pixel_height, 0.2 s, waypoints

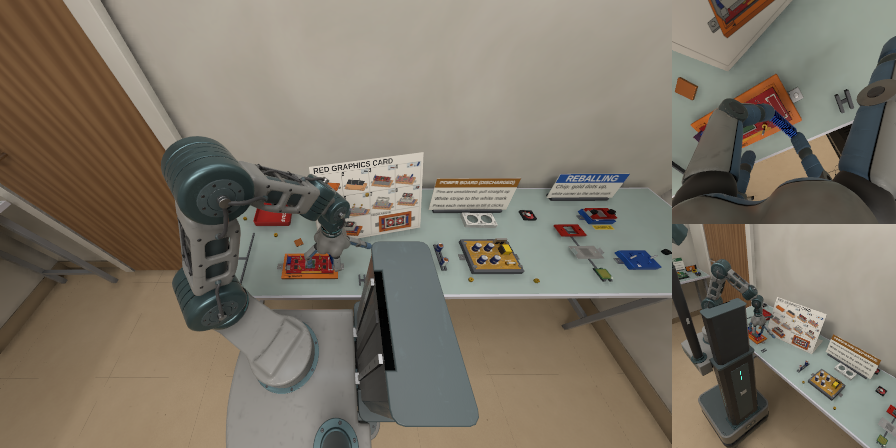R -12 667 374, 0 100 -1, 28 -1 -96, 39, tips 0 -31 159, 129 0 133, 0 28 158, -77 0 158. Base. Head -90 52. Camera 746, 0 79 62, 100 0 0

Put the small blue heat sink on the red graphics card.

R330256076501528500485t500508498i500500500m500490496r500500500 B500500500
